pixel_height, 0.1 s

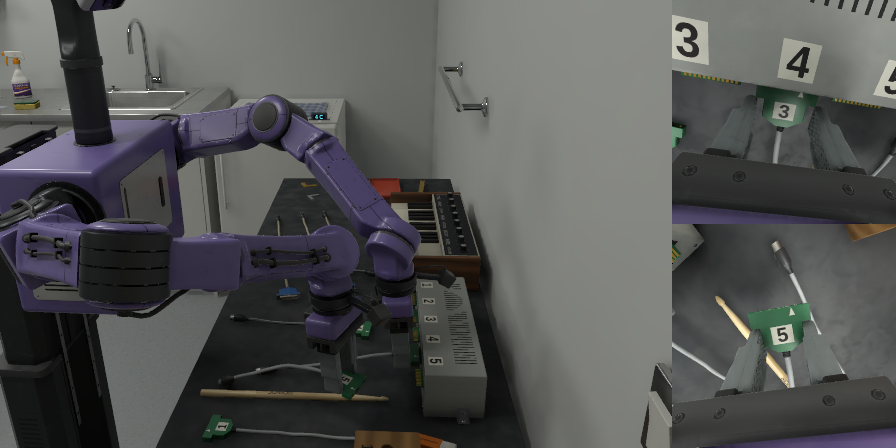R -5 609 851, 8 100 -4, -47 0 -88, 39. L 104 649 979, 9 100 -1, -8 0 -100, 54. Base. Camera 707, -1 38 93, 100 2 0

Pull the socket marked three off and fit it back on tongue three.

R340375098500500500462 L400350058500500500460 B500500500
